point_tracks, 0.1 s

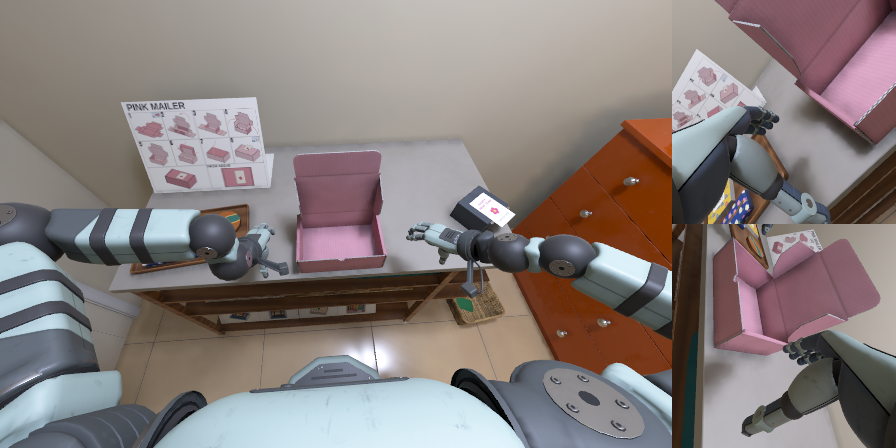R 226 61 625, -3 35 93, -74 -63 22, 81, tips 13 -11 103, 18 87 105, 3 89 106, -11 90 102. L -173 75 640, 2 53 85, 3 85 -53, 81, tips 13 20 98, 18 -98 98, 3 -100 99, -11 -100 96. Base. Head -4 56. Camera 1497, 0 -56 -83
0: (446.1, 232.0, 0.513)
1: (441.4, 260.6, 0.614)
2: (408.7, 234.4, 0.636)
3: (0.013, -0.011, 0.103)
4: (0.018, 0.087, 0.105)
5: (0.003, 0.089, 0.106)
6: (-0.011, 0.090, 0.102)
10: (254.1, 228.4, 0.538)
11: (265.5, 270.5, 0.614)
12: (270.0, 235.0, 0.667)
13: (0.013, 0.020, 0.098)
14: (0.018, -0.098, 0.098)
15: (0.003, -0.100, 0.099)
16: (-0.011, -0.100, 0.096)
base: (0.000, 0.000, 0.000)
head: (-0.070, 0.976)

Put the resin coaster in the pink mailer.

0: (455.7, 233.1, 0.508)
1: (447.0, 265.4, 0.605)
2: (417.5, 234.7, 0.632)
3: (0.013, -0.010, 0.104)
4: (0.018, 0.089, 0.105)
5: (0.003, 0.089, 0.105)
10: (246.3, 225.7, 0.545)
11: (261.5, 268.0, 0.619)
12: (260.1, 233.9, 0.672)
13: (0.013, 0.021, 0.098)
14: (0.018, -0.099, 0.098)
15: (0.003, -0.101, 0.099)
16: (-0.011, -0.101, 0.096)
